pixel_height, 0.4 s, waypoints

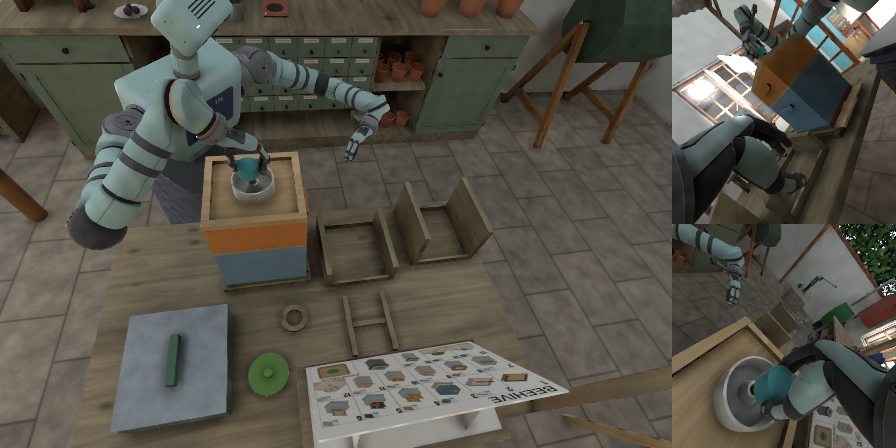R -152 553 527, 0 100 -1, 99 1 15, 40, tips 12 11 104, 20 63 105, 5 64 105. L 119 811 840, -20 88 -44, 37 48 80, 37, tips 12 -14 104, 20 -64 105, 5 -64 105. Base. Camera 985, 7 82 57, 100 -8 0

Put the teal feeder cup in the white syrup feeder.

R249168419502498500486t501510499i500495500m500495499 L350157175t500500500i500501500m500500500 B500500500
